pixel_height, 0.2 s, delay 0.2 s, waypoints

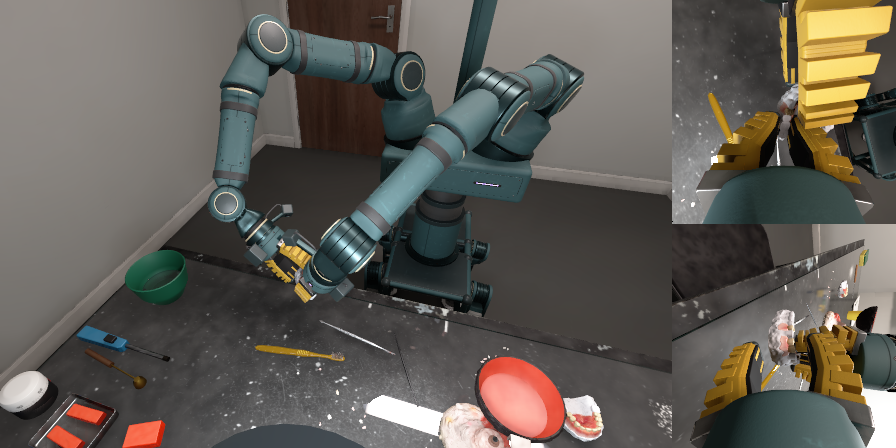R -89 518 473, 70 64 -32, 58 -77 -25, 48. L -64 525 431, -38 87 31, 65 1 76, 7. Camera 618, -2 64 77, 100 2 0

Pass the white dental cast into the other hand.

R298268100502501500460 L309286094500500500494
